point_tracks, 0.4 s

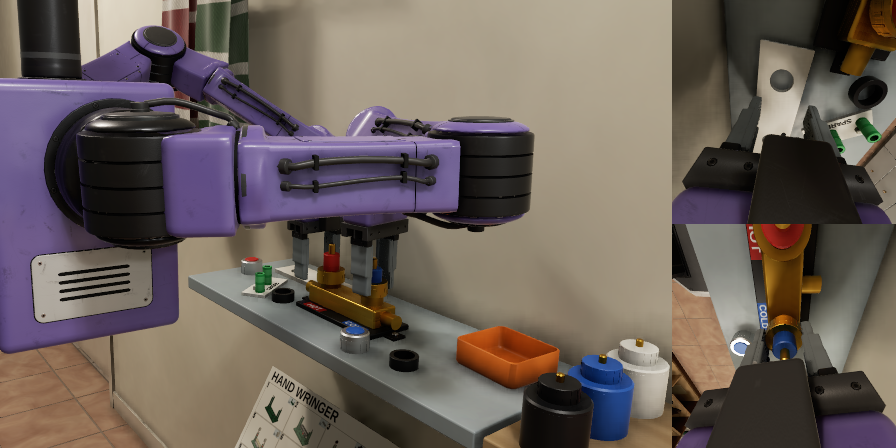R 55 86 944, -3 98 20, 67 -13 73, 42. L -35 80 1151, -3 98 21, -79 11 -61, 55. Base. Camera 347, 3 -98 -21
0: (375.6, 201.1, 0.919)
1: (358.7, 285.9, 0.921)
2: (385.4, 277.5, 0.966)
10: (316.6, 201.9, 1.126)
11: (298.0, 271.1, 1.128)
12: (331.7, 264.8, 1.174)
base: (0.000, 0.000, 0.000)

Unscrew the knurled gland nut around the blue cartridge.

0: (374.8, 198.4, 0.919)
1: (376.9, 284.2, 0.919)
2: (366.5, 274.0, 0.969)
10: (316.0, 201.7, 1.127)
11: (297.6, 270.9, 1.129)
12: (331.3, 264.6, 1.174)
